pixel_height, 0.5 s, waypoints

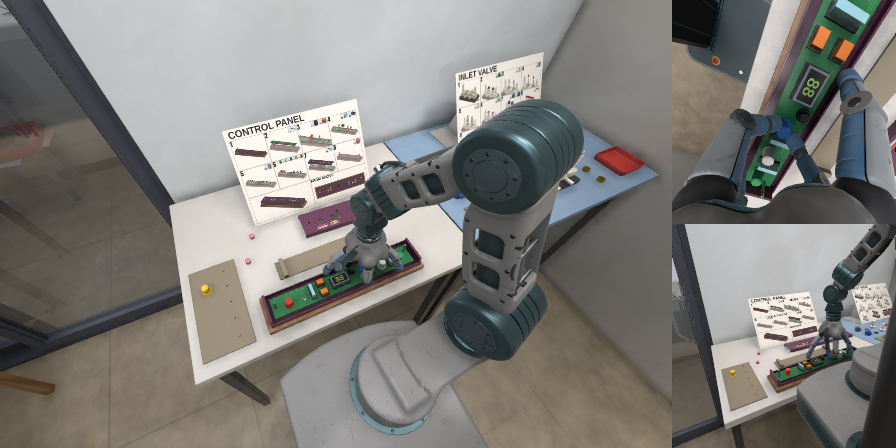R 72 693 383, 0 100 0, -6 0 100, 13, tips 0 -17 157, 97 0 156, 0 16 157, -98 0 156. Base. Head -23 52. Camera 758, 0 79 61, 100 0 0

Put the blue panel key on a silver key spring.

R362267071500500500487t500507497i500500500m500488495r499500499 B500500500 E501500
